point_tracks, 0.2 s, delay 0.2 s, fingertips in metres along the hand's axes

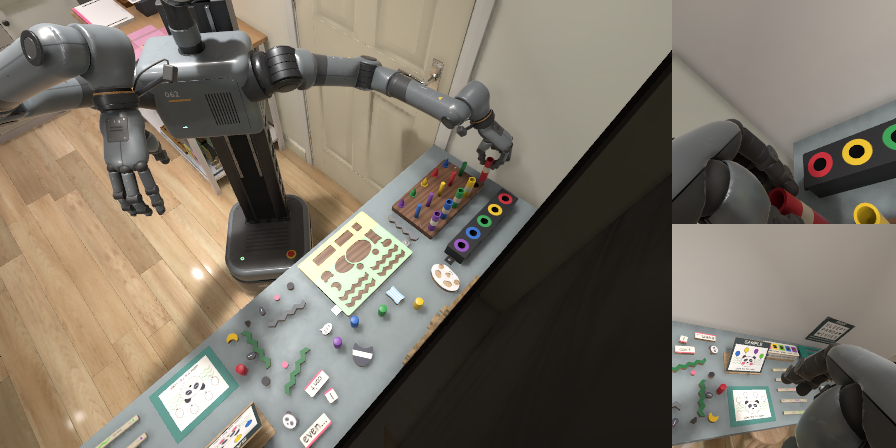R -330 -77 653, 3 53 85, 8 85 -53, 96, tips 17 -13 122, 29 106 123, 6 107 125, -18 107 121. L 469 -188 1073, 7 54 84, -90 -32 29, 15, tips 16 -30 124, 25 -61 125, 6 -61 124, -13 -41 62. Base. Camera 967, -3 -53 -85
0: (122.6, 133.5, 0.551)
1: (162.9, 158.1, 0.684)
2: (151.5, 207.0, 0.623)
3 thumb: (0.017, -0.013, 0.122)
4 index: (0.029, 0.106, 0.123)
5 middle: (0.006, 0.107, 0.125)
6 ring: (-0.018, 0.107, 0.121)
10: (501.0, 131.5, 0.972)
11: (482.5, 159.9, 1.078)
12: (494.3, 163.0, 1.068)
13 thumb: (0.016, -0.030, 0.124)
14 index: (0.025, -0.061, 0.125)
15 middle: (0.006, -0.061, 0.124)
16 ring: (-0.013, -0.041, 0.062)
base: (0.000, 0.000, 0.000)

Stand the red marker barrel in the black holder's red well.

0: (122.6, 133.6, 0.551)
1: (163.0, 158.1, 0.684)
2: (151.5, 207.1, 0.623)
10: (508.1, 136.1, 0.942)
11: (502.0, 167.7, 1.036)
12: (509.5, 168.2, 1.026)
13 thumb: (0.018, -0.035, 0.122)
14 index: (0.025, -0.057, 0.124)
15 middle: (0.006, -0.060, 0.125)
16 ring: (-0.013, -0.041, 0.061)
